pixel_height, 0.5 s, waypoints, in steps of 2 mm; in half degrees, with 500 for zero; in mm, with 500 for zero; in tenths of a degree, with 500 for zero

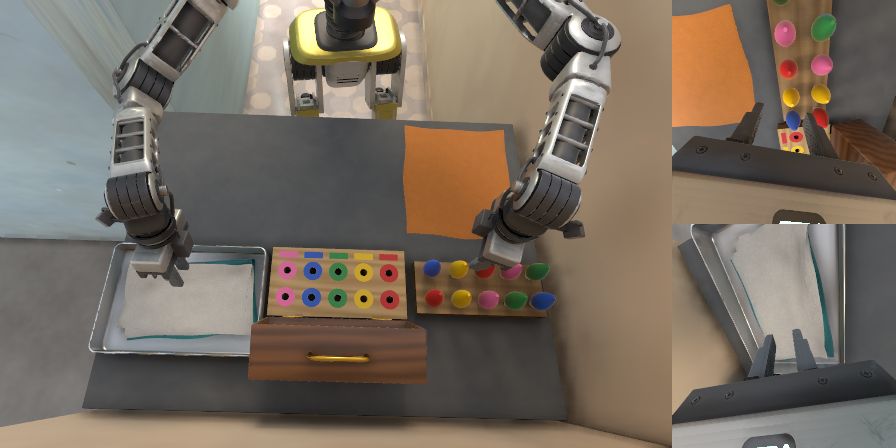R -275 663 164, -2 96 -29, 4 29 96, 25. L 278 619 200, 0 100 0, -37 0 -93, 56. Base. Camera 1561, 2 93 37, 100 -2 0

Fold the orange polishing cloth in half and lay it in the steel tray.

R255246451516509498513 L480248471 B500500500
